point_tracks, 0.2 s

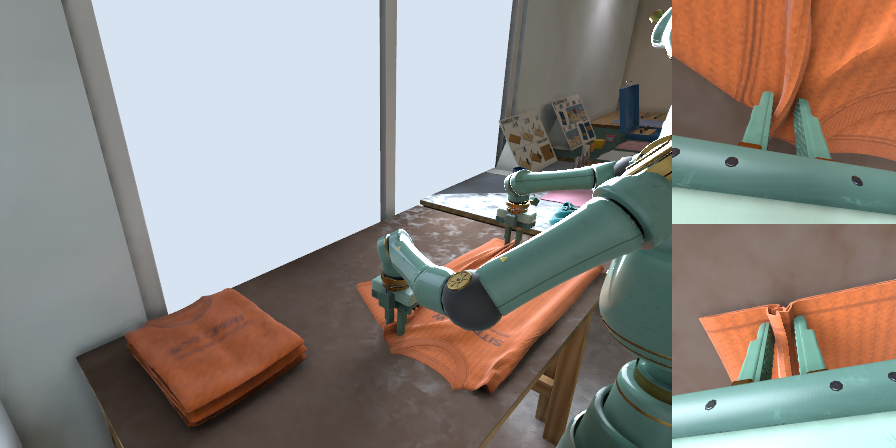R 583 66 1363, 4 92 39, 70 25 -67, 22. L 143 247 987, 5 92 40, 69 26 -68, 22. Base. Camera 632, -5 -92 -39
0: (515.7, 209.2, 1.316)
1: (505.0, 241.2, 1.377)
2: (517.3, 244.8, 1.349)
10: (395.2, 283.2, 0.939)
11: (401.6, 329.9, 0.973)
12: (387.8, 322.4, 1.001)
base: (0.000, 0.000, 0.000)

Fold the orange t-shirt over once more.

0: (517.0, 210.5, 1.314)
1: (506.6, 242.5, 1.375)
2: (518.1, 245.9, 1.349)
10: (396.2, 284.5, 0.938)
11: (402.2, 331.2, 0.972)
12: (389.1, 324.1, 0.999)
base: (0.000, 0.000, -0.001)
